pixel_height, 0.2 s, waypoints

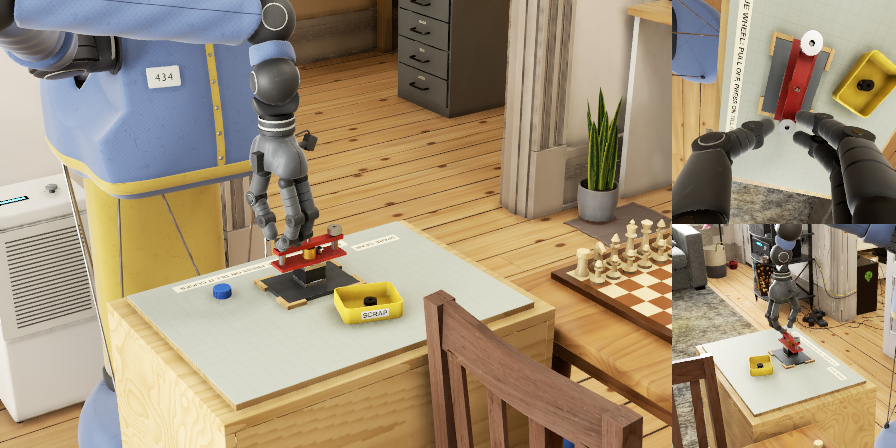R -104 772 1696, -1 100 -1, 68 0 -73, 25, tips 0 -24 176, 15 24 178, -15 23 178. Camera 894, -1 41 91, 100 1 0

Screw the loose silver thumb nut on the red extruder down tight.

R279233121500468500499t500500500i500499500m500501500
